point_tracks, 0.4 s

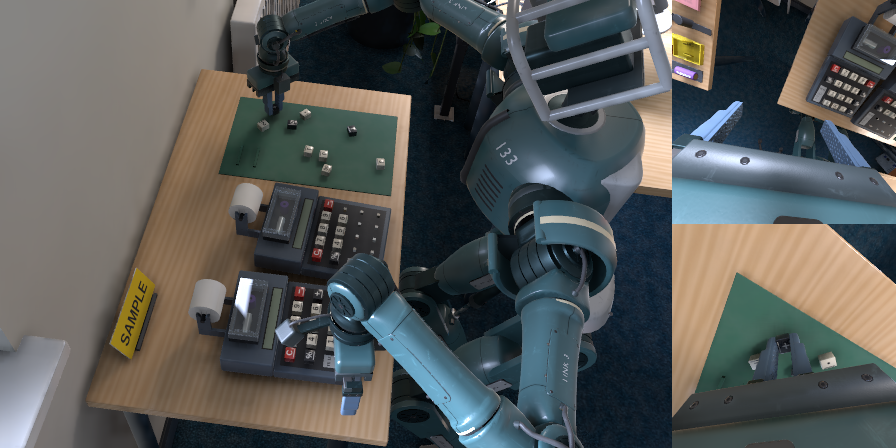R -145 -273 1648, -6 60 80, 80 -45 40, 17. L 15 199 982, -6 61 79, -4 -80 60, 110. Base. Camera 1963, 7 -61 -79
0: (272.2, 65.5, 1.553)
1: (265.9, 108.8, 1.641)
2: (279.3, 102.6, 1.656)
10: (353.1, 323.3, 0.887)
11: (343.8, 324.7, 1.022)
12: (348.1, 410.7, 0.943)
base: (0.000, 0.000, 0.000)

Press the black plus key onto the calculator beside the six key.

0: (286.0, 70.1, 1.485)
1: (282.0, 115.7, 1.572)
2: (288.5, 107.8, 1.589)
10: (353.3, 323.5, 0.887)
11: (343.9, 324.8, 1.022)
12: (348.3, 410.8, 0.943)
